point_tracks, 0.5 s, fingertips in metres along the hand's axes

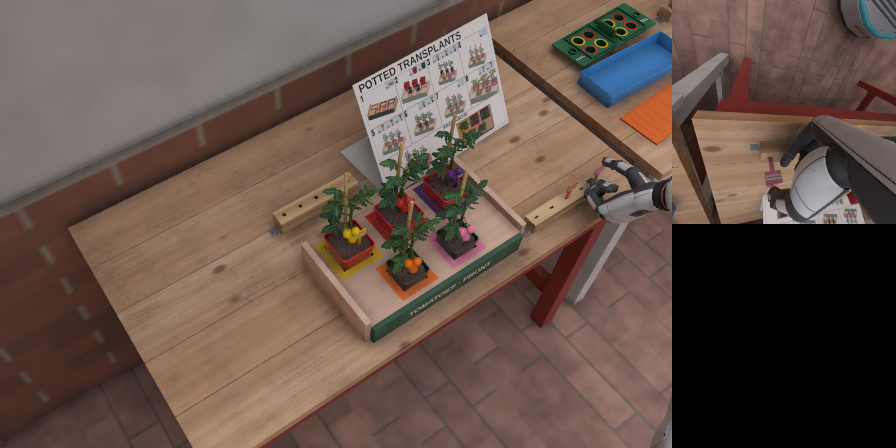R 631 -118 1634, -29 -65 71, -38 75 54, 23, tips 21 36 176, 22 97 178, 9 62 105, -14 57 94, -30 55 85. Base. Camera 2119, 0 -58 -82
0: (629.6, 205.2, 1.550)
1: (605.0, 166.4, 1.623)
2: (594.5, 180.6, 1.646)
3 thumb: (0.021, 0.036, 0.176)
4 index: (0.022, 0.097, 0.178)
5 middle: (0.009, 0.062, 0.105)
6 ring: (-0.014, 0.057, 0.094)
7 little: (-0.030, 0.055, 0.085)
base: (0.000, 0.000, 0.000)

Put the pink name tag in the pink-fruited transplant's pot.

0: (627.6, 203.9, 1.552)
1: (603.5, 164.9, 1.625)
2: (592.8, 179.3, 1.648)
3 thumb: (0.021, 0.035, 0.176)
4 index: (0.021, 0.099, 0.179)
7 little: (-0.030, 0.055, 0.084)
